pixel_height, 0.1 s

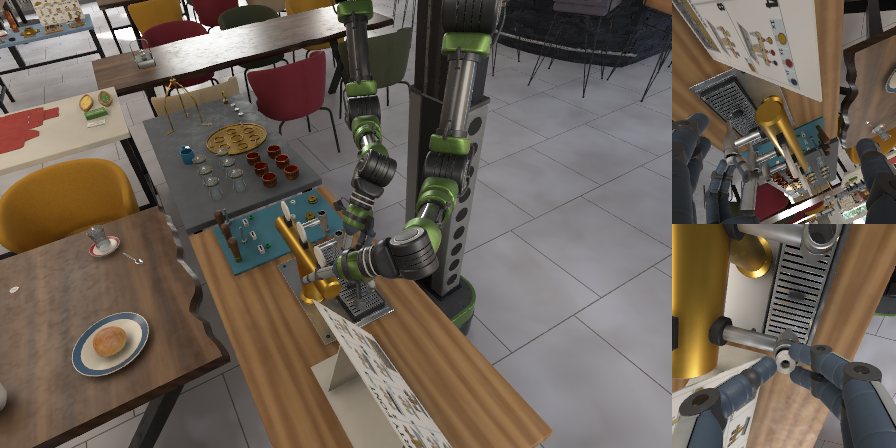R -7 789 791, -5 100 -2, 67 5 74, 11, tips 0 -15 145, 12 13 147, -12 12 146. L -52 710 614, -37 84 40, -93 -35 -11, 126, tips 0 75 146, 12 -74 147, -12 -74 147. Base. Camera 1003, -5 66 75, 100 8 0

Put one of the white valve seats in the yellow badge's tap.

R357251210500500500489t500504499i500496499m500498499 L338282293t500500499i500500500m500499500 B500500500
